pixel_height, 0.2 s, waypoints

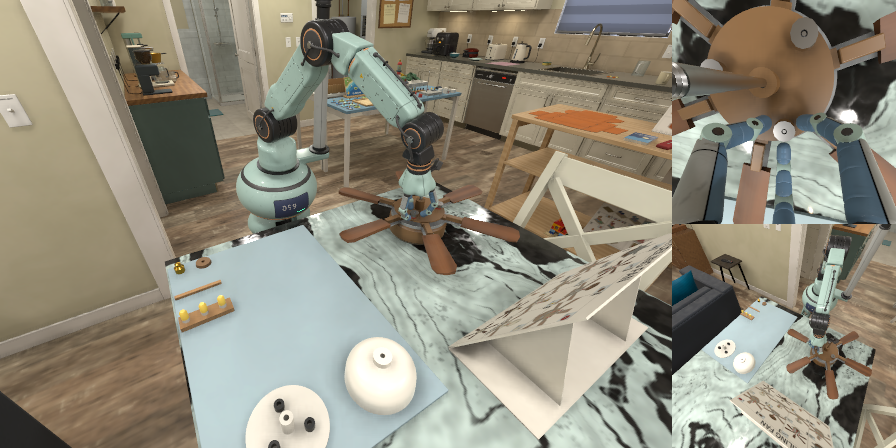R 226 471 741, 10 98 17, 20 15 -97, 34, tips 0 -25 146, 22 12 146, -22 12 147. Base. Camera 574, 0 57 82, 100 0 0

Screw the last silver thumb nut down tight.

R413211104495447490499t500500500i500500500m501500500 B500500500
